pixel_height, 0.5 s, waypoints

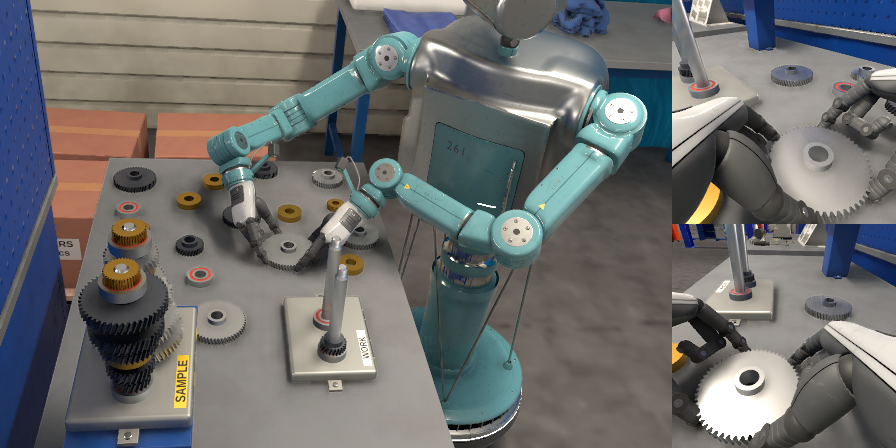R -47 863 1166, 61 78 -14, -23 0 -97, 55, tips 10 -1 125, 12 95 125, 6 44 69. L 19 863 1151, -62 77 14, 21 -1 98, 55, tips 10 1 124, 12 -95 125, 7 -44 70. Base. Camera 879, 5 57 82, 100 -10 0

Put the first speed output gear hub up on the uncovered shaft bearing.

R276239029499497498485t505520501i505478501m500500495 L301244030500499501485t505478500i504521501m500500495 B500500500
